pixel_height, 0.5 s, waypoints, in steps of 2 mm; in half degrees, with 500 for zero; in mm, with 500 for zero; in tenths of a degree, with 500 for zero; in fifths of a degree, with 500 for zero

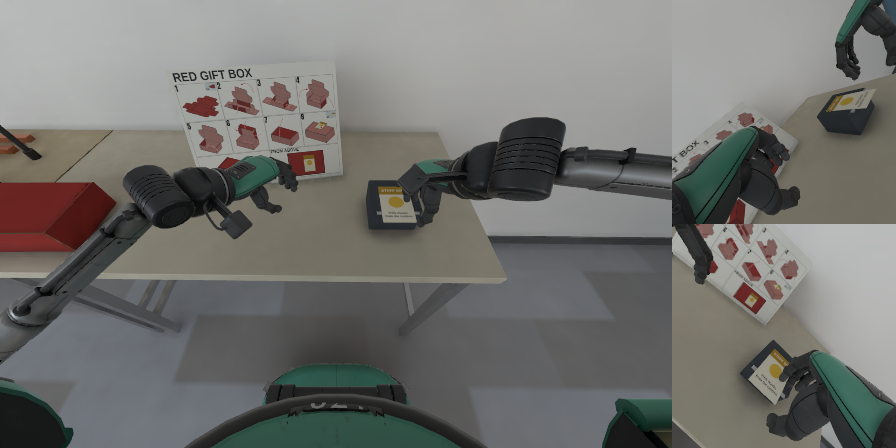R 156 330 290, 1 100 4, -16 -4 99, 47, tips 15 15 125, 21 77 126, 4 76 126, -12 77 122, -28 78 110. L -108 340 330, 24 92 32, -50 40 -77, 38, tips 15 -19 125, 21 -72 126, 4 -71 125, -12 -72 122, -27 -74 109. Base. Head 0 45. Camera 1275, 0 80 60, 100 0 0

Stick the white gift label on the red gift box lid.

R476212469486496497470t500518498i500481498m500485499r500485500l500487500 L337206469517470496485t501486497i500507498m500504499r500502500l500501500 B500500500
